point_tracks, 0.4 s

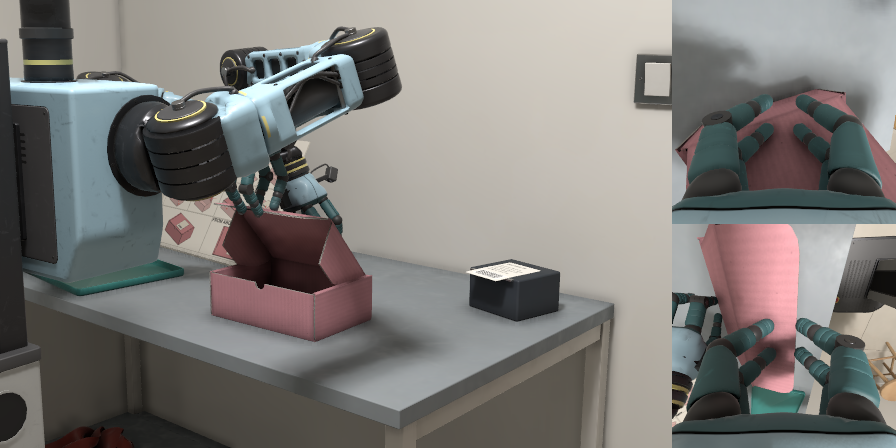R -128 -33 1505, 6 96 26, -62 24 -75, 21, tips 18 -18 131, 19 20 131, -19 20 131, -19 -17 130. L -24 40 1650, 37 92 12, 58 -13 -80, 23, tips 19 20 131, 19 -19 131, -19 -20 131, -19 19 131. Base. Camera 485, 0 -98 -20
0: (251.5, 131.0, 1.474)
1: (265.7, 200.4, 1.521)
2: (248.7, 206.0, 1.490)
3: (0.018, -0.018, 0.131)
4: (0.019, 0.020, 0.131)
5: (-0.019, 0.020, 0.131)
6: (-0.019, -0.017, 0.130)
10: (297.0, 183.6, 1.636)
11: (328.6, 244.1, 1.633)
12: (315.0, 246.7, 1.667)
13: (0.019, 0.020, 0.131)
14: (0.019, -0.019, 0.131)
15: (-0.019, -0.020, 0.131)
16: (-0.019, 0.019, 0.131)
base: (0.000, 0.000, 0.000)

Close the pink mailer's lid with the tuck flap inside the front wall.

0: (225.9, 169.5, 1.437)
1: (262.5, 217.5, 1.519)
2: (248.8, 233.7, 1.497)
3: (0.018, -0.019, 0.132)
4: (0.019, 0.016, 0.131)
5: (-0.019, 0.017, 0.131)
6: (-0.019, -0.018, 0.132)
10: (297.2, 183.9, 1.632)
11: (327.8, 245.0, 1.630)
12: (314.1, 247.1, 1.665)
16: (-0.019, 0.020, 0.131)
